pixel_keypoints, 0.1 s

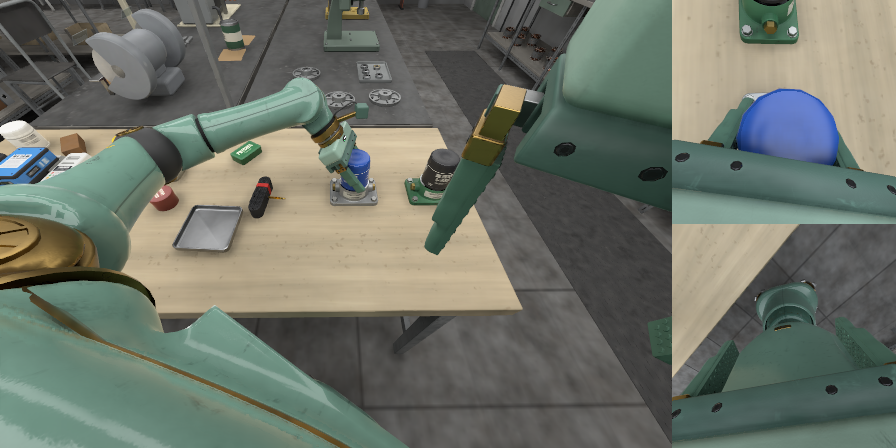R 119 31 135, 0 60 80, 85 42 -31, 110. L 63 -116 586, 60 59 55, -24 78 -57, 67. Base. Camera 462, 0 -60 -80

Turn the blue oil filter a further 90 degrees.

R950131525598504506856674509 L498375517522449515531419502 B500500500
